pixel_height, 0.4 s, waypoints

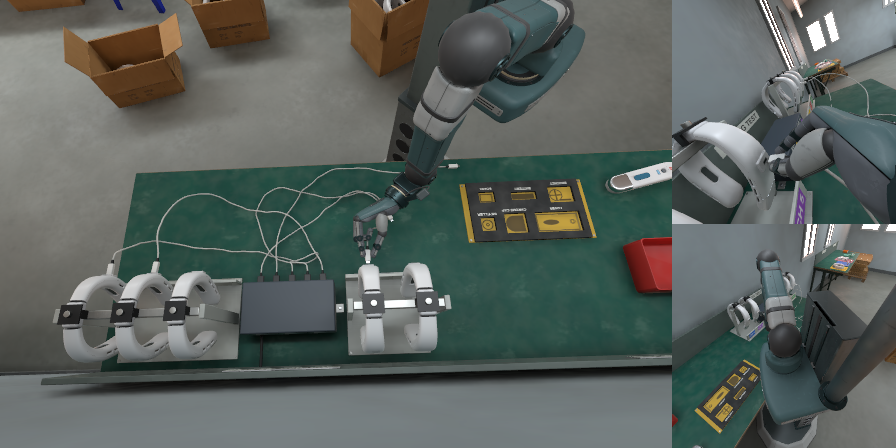R 50 810 213, -10 36 -93, -100 -5 9, 2, tips 14 33 125, 16 57 127, 7 44 68. Base. Camera 989, -3 94 33, 100 3 0

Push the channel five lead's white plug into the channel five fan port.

R366251179500501492498t501514496i502484494m500500499 B500500500
